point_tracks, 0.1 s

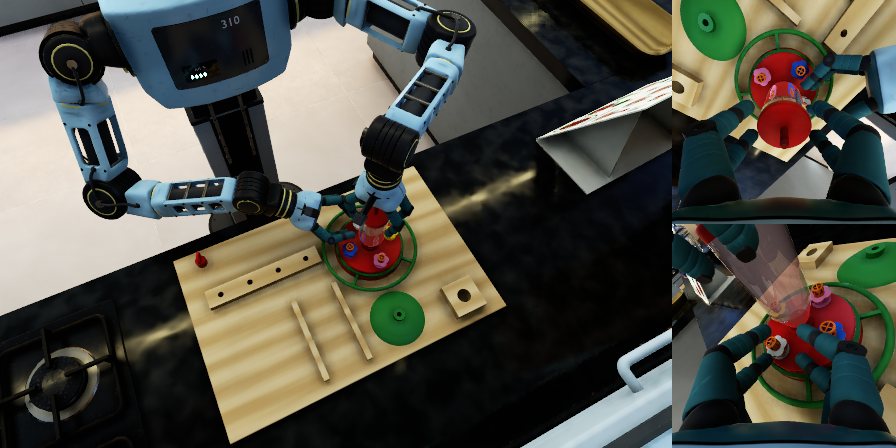R 28 0 906, 89 28 35, -30 95 1, 25, tips 19 -21 131, 19 21 131, -19 21 131, -19 -21 131. L 77 -17 809, -1 46 89, -86 -46 22, 60, tips 19 38 131, 19 -39 131, -19 -38 131, -19 38 131. Base. Camera 880, 1 -46 -89
0: (297.0, 206.7, 0.864)
1: (351.1, 212.9, 0.906)
2: (344.8, 232.7, 0.906)
3: (0.019, -0.021, 0.131)
4: (0.019, 0.021, 0.131)
5: (-0.019, 0.021, 0.131)
6: (-0.019, -0.021, 0.131)
10: (381.5, 180.4, 0.702)
11: (356.6, 205.0, 0.818)
12: (392.9, 223.6, 0.800)
13: (0.019, 0.038, 0.131)
14: (0.019, -0.039, 0.131)
15: (-0.019, -0.038, 0.131)
16: (-0.019, 0.038, 0.131)
base: (0.000, 0.000, 0.000)

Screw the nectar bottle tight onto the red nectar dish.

0: (297.1, 208.7, 0.868)
1: (350.8, 214.9, 0.911)
2: (344.4, 234.8, 0.911)
4: (0.019, 0.021, 0.132)
5: (-0.019, 0.044, 0.133)
6: (-0.019, -0.022, 0.131)
10: (381.8, 181.0, 0.703)
11: (354.4, 216.2, 0.807)
12: (395.2, 213.4, 0.811)
13: (0.018, 0.038, 0.131)
16: (-0.019, 0.039, 0.131)
